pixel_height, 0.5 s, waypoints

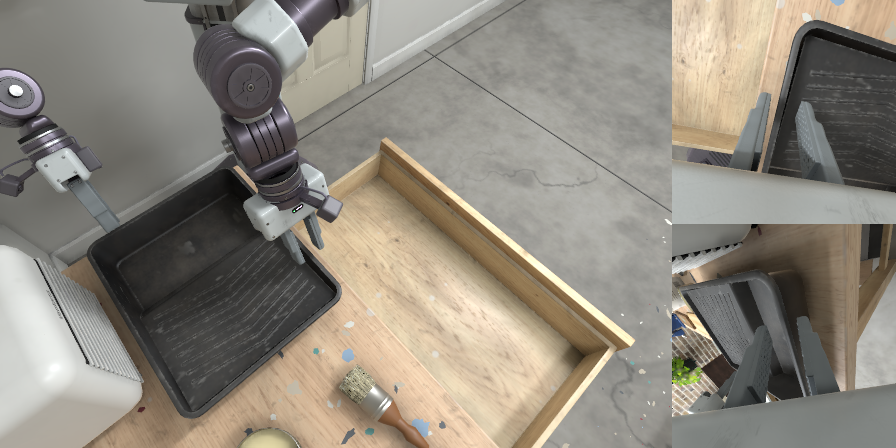R -368 557 316, 42 77 -49, -50 64 59, 29. L -40 553 267, 22 94 -26, -76 -1 -65, 29. Camera 785, 0 86 50, 100 0 0

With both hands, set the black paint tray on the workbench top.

R080188307 L297218319500500500500
